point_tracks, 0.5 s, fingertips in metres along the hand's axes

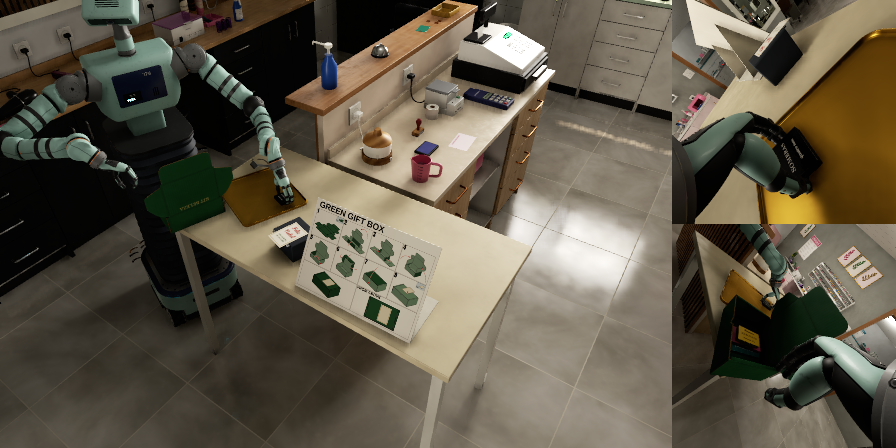R -732 -137 1835, 19 80 57, 98 -13 -15, 26, tips 13 20 105, 18 59 105, 3 58 105. L -203 -105 2023, 2 75 66, -58 -53 62, 59, tips 13 -3 105, 18 -74 105, 4 -75 105. Base. Camera 2113, -2 -76 -65
0: (113.0, 154.6, 1.767)
1: (121.8, 185.2, 1.838)
2: (133.7, 183.4, 1.831)
3 thumb: (0.013, 0.020, 0.105)
4 index: (0.018, 0.059, 0.105)
5 middle: (0.003, 0.058, 0.105)
10: (280.0, 170.7, 1.944)
11: (277.6, 191.0, 2.048)
12: (288.1, 201.1, 1.998)
13 thumb: (0.013, -0.003, 0.105)
14 index: (0.018, -0.074, 0.105)
15 middle: (0.004, -0.075, 0.105)
base: (0.000, 0.000, 0.000)

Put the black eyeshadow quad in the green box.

0: (113.0, 154.5, 1.767)
1: (121.8, 185.1, 1.838)
2: (133.6, 183.4, 1.831)
3 thumb: (0.012, 0.020, 0.105)
4 index: (0.018, 0.058, 0.105)
5 middle: (0.004, 0.058, 0.105)
10: (280.0, 170.7, 1.944)
11: (278.9, 192.2, 2.042)
12: (286.7, 199.8, 2.004)
13 thumb: (0.013, -0.017, 0.104)
14 index: (0.018, -0.064, 0.105)
15 middle: (0.003, -0.069, 0.105)
